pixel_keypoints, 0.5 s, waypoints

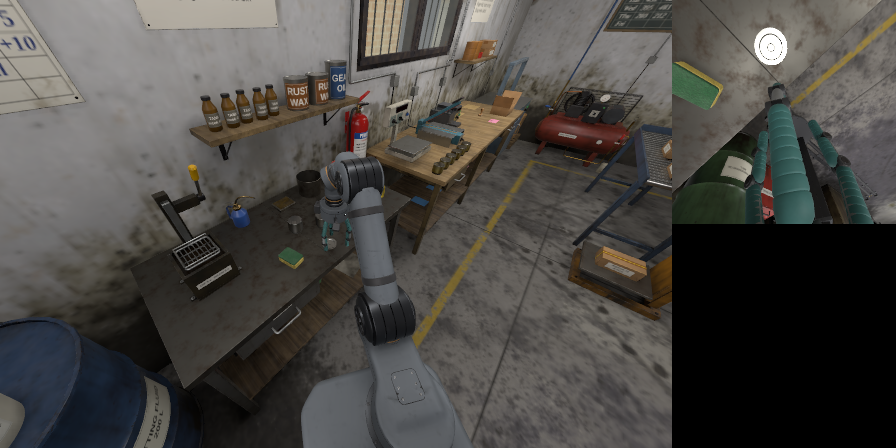R -5 69 903, 0 74 68, 69 -49 53, 84. Base. Head -14 42. Camera 1590, 0 -74 -67

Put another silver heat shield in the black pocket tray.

R492487637484526630500508622 B500500500
